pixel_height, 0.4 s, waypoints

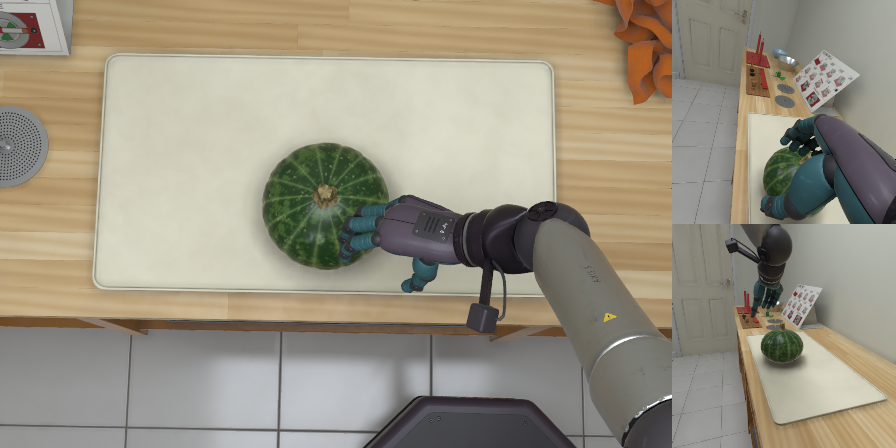R 49 1186 153, -33 92 -23, -87 -19 46, 68, tips 15 5 124, 21 88 125, 4 88 125, -12 88 122, -27 88 109. Base. Camera 1425, 0 99 17, 100 0 0

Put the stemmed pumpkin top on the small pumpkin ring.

done
